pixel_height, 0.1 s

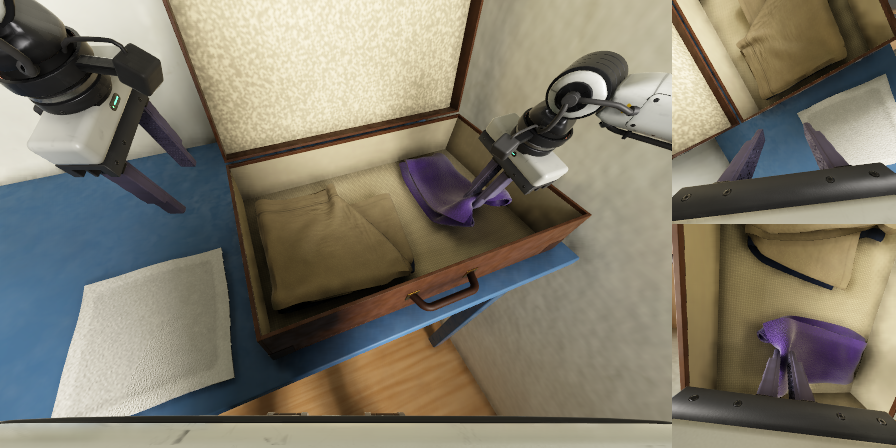R 294 395 383, -5 98 20, -36 -21 91, 13. L -239 267 293, 0 96 29, 0 29 -96, 71. Base. Head 0 52. Camera 477, 0 78 62, 100 0 0

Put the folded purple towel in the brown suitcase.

R473200077499500499495 L178181210 B500500500
